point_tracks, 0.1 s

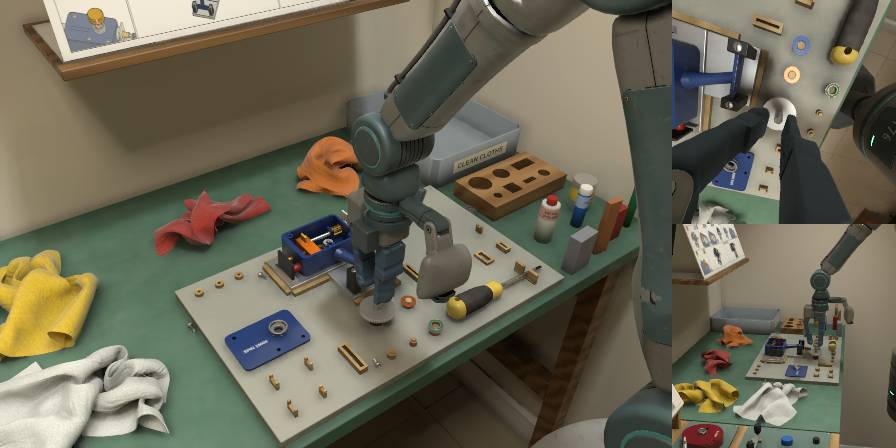R 66 96 889, -1 80 60, 58 50 -65, 20. Base. Camera 695, 0 -80 -60
0: (385.5, 223.3, 0.817)
1: (372.2, 282.4, 0.902)
2: (389.7, 298.3, 0.876)
base: (0.000, 0.000, 0.000)

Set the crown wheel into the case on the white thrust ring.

0: (385.6, 224.6, 0.818)
1: (372.2, 283.5, 0.903)
2: (389.7, 299.4, 0.877)
